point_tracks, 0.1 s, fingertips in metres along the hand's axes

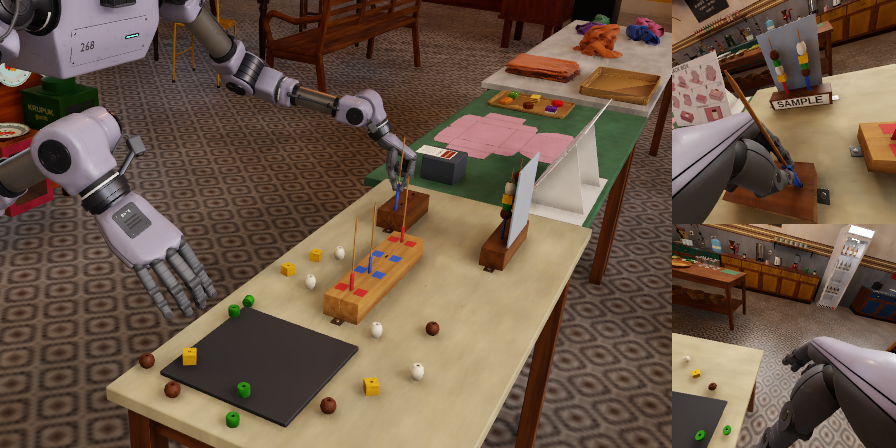R -218 73 1038, 15 71 69, 75 37 -55, 96, tips 15 -12 123, 26 105 124, 5 106 125, -16 106 122, -40 102 103. L 161 -98 1958, -10 98 18, -99 -9 -9, 0, tips 14 -40 124, 21 -53 126, 5 -43 70, -11 -40 62, -27 -38 56. Base. Camera 857, 6 -90 -43
0: (147.3, 213.2, 0.955)
1: (149.4, 259.6, 1.070)
2: (203.0, 294.5, 1.006)
3 thumb: (0.015, -0.012, 0.123)
4 index: (0.026, 0.105, 0.124)
5 middle: (0.005, 0.106, 0.125)
6 ring: (-0.016, 0.106, 0.122)
7 little: (-0.040, 0.102, 0.103)
10: (402.9, 138.8, 1.937)
11: (393.5, 184.8, 1.957)
12: (401.2, 185.5, 1.959)
13 thumb: (0.014, -0.040, 0.124)
14 index: (0.021, -0.053, 0.126)
15 middle: (0.005, -0.043, 0.070)
16 ring: (-0.011, -0.040, 0.062)
17 little: (-0.027, -0.038, 0.056)
base: (0.000, 0.000, 0.000)

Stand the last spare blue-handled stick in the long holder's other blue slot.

0: (147.4, 213.0, 0.956)
1: (149.5, 259.4, 1.070)
2: (203.1, 294.3, 1.006)
10: (401.8, 130.9, 1.909)
11: (392.1, 177.7, 1.929)
12: (400.0, 178.5, 1.931)
13 thumb: (0.016, -0.047, 0.122)
14 index: (0.020, -0.045, 0.123)
15 middle: (0.005, -0.043, 0.067)
16 ring: (-0.011, -0.040, 0.059)
17 little: (-0.027, -0.038, 0.055)
